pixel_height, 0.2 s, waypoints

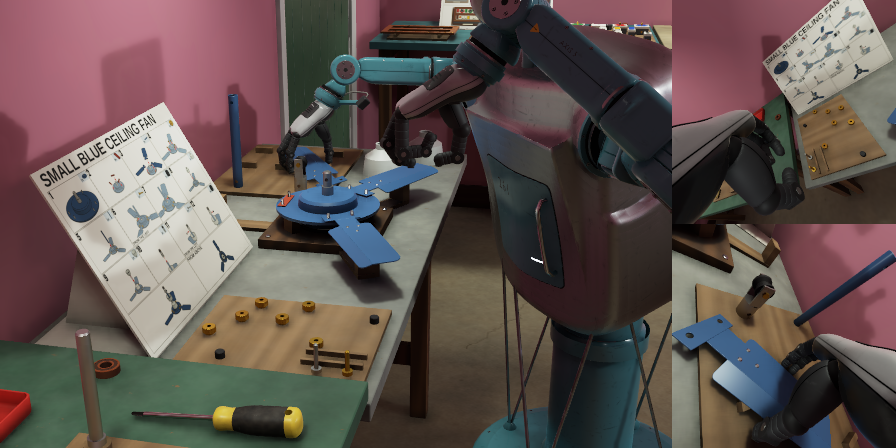R -71 587 1915, 2 99 11, -90 6 -42, 81, tips 15 -1 124, 21 95 125, 4 94 125. L 107 343 1079, 0 100 0, 100 0 9, 11, tips 18 -28 106, 17 -66 108, 6 -43 74. Base. Camera 616, -1 36 93, 100 2 0

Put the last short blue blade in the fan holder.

R308162030500500500499t500500500m500500500 L424169273t500500501i500500500m500500500 B500500500
